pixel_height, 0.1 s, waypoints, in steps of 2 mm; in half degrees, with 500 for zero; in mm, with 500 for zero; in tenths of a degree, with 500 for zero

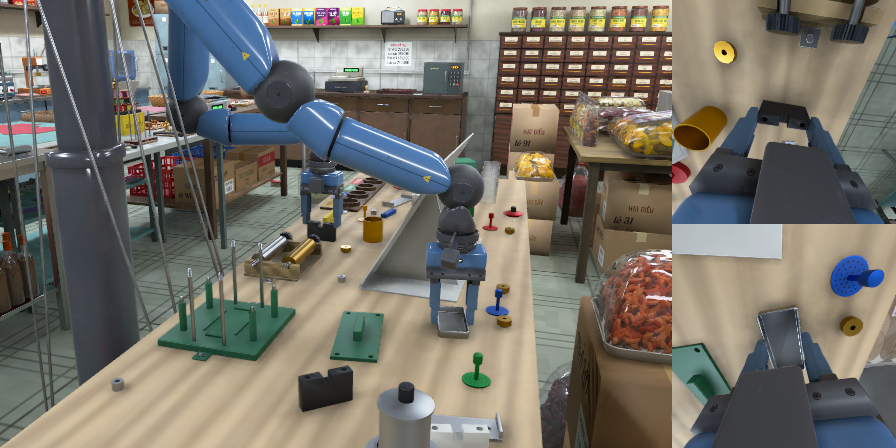R 202 432 931, 0 100 0, 99 0 -12, 49. L -33 402 1412, -1 100 0, -94 -1 35, 71. Base. Camera 1273, 0 28 96, 100 -1 0

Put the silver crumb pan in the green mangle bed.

R453279452499500501494 L323194468499499499494 B500500500
